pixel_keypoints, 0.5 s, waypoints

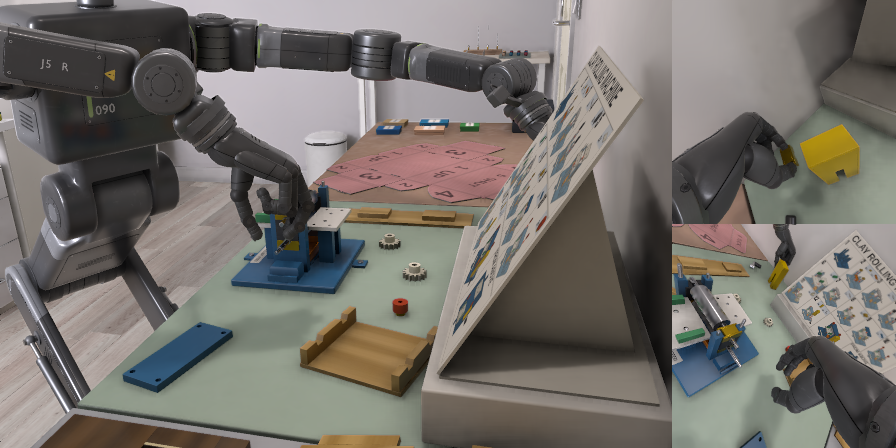R -81 5 811, 5 94 34, 99 -10 13, 25, tips 15 27 124, 24 67 125, 6 67 125, -10 40 66, -21 39 59. L 376 -40 1048, 2 98 19, -83 -9 56, 10, tips 15 -28 124, 15 -62 126, 6 -44 66, -10 -41 59, -20 -38 54. Base. Camera 402, -5 -94 -34

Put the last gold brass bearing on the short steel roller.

R427366501420507501451502501t500499500i499501500m500500500r500500500l500500500 L675342548666445544677447550t501481494i503519493m500500500r500501500l500500500 B500500500
